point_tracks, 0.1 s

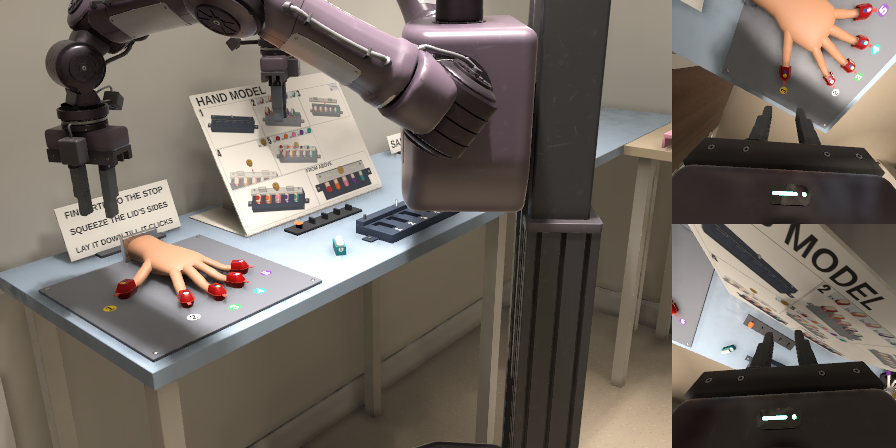R -115 -226 1430, 3 94 35, 9 -35 93, 30. L -354 -25 1036, 3 94 35, 96 7 -28, 34. Base. Camera 493, -3 -94 -34
0: (275.4, 53.4, 1.388)
1: (276.8, 115.5, 1.406)
2: (280.9, 110.6, 1.453)
10: (84.8, 127.2, 0.994)
11: (113.2, 207.7, 1.028)
12: (82.1, 205.4, 1.044)
base: (0.000, 0.000, 0.000)

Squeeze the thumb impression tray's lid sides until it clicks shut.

done
